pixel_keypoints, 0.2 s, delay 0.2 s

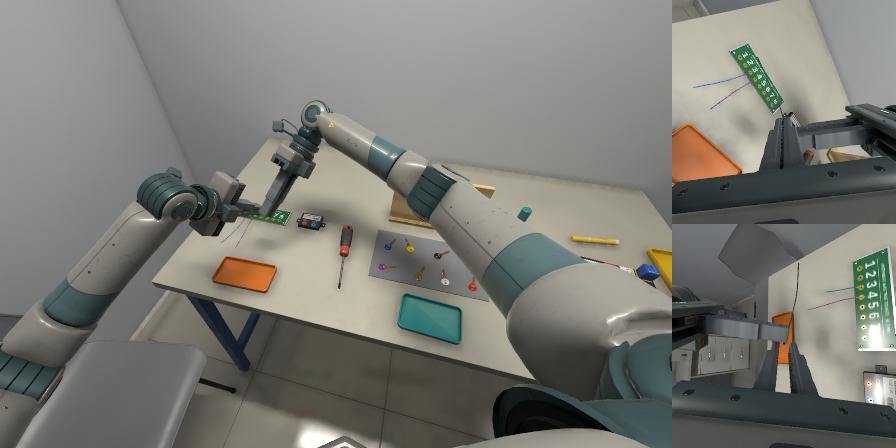R -174 -32 733, -52 84 16, 31 1 95, 16. L -202 -38 733, 31 1 95, 52 -84 -16, 1. Camera 1441, 0 -69 -72

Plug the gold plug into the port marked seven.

R454418500429480510434480489 L388471500421473501419480499
